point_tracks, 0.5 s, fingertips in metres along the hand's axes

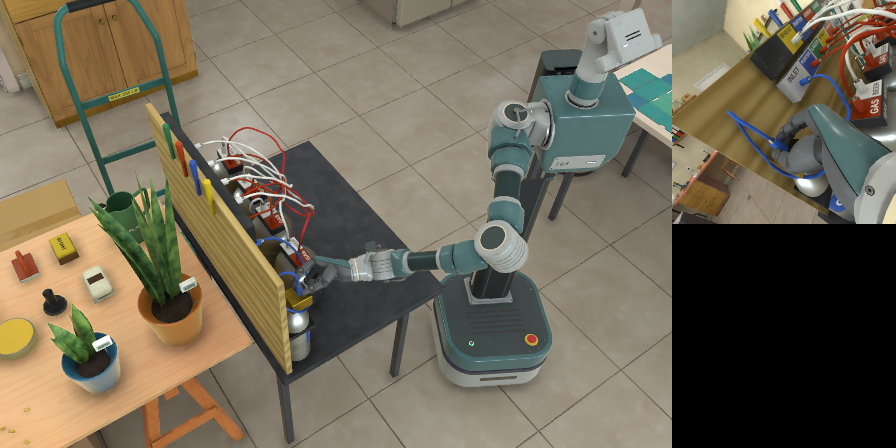R -87 161 1628, -68 63 -37, -73 -55 40, 10, tips 18 34 124, 22 60 125, 8 59 125, -10 43 56, -22 42 51. Base. Camera 2334, 1 -64 -77
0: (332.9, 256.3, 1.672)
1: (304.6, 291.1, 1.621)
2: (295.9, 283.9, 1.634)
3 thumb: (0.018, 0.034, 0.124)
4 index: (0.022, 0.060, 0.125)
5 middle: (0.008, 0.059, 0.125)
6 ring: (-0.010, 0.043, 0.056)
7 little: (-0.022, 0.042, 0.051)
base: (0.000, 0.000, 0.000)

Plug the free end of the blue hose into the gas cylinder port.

0: (332.5, 255.4, 1.669)
1: (302.5, 289.0, 1.620)
2: (296.8, 284.3, 1.628)
3 thumb: (0.019, 0.066, 0.109)
4 index: (0.021, 0.043, 0.119)
5 middle: (0.005, 0.043, 0.116)
